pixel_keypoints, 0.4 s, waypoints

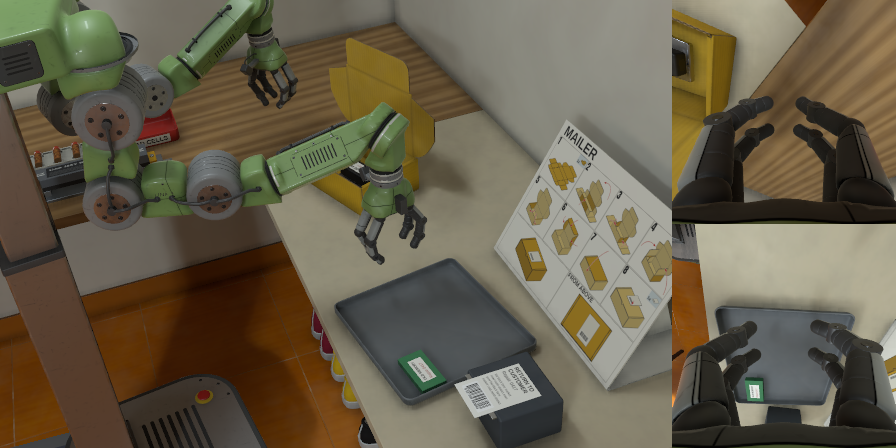R 105 40 1659, 10 80 60, 86 -37 36, 59, tips 19 -37 147, 18 37 146, -18 38 146, -18 -37 146. L -142 -301 2100, 17 76 63, -84 -22 49, 24, tips 19 20 147, 18 -20 146, -18 -19 146, -18 20 146. Base. Camera 1134, -10 -80 -59

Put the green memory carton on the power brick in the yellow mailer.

R567526426552620429590594428i500500500m500500500r500500500 L429245500432309501448313499t500501500i500499500m500500500r500500500 B500500500
